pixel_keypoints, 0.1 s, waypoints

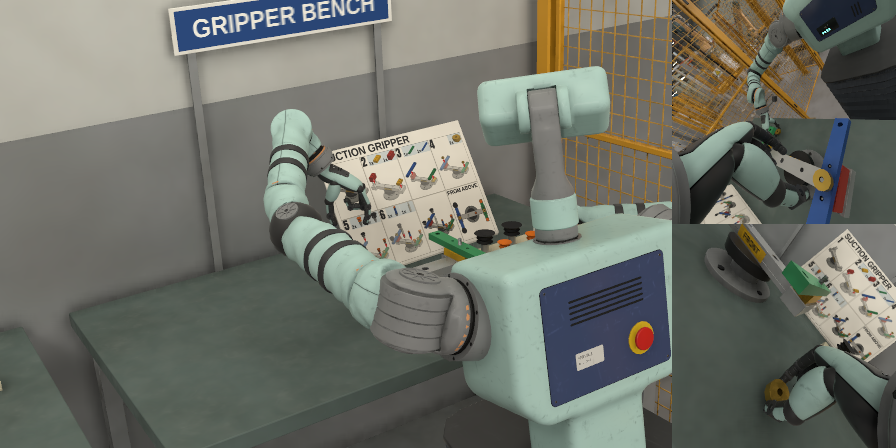R 398 146 1871, 7 93 35, -64 -23 74, 14, tips 13 20 104, 12 57 105, 5 37 58. L 27 -7 1733, 7 93 35, -100 6 5, 31, tips 13 -9 104, 13 -70 105, 6 -37 62. Base. Camera 845, -7 -93 -36

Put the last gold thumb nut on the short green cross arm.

R690523500693605503685600497t501513497i502487497m500500499 L509403501498493500527491500t501500500i500500500m500500500 B500500500
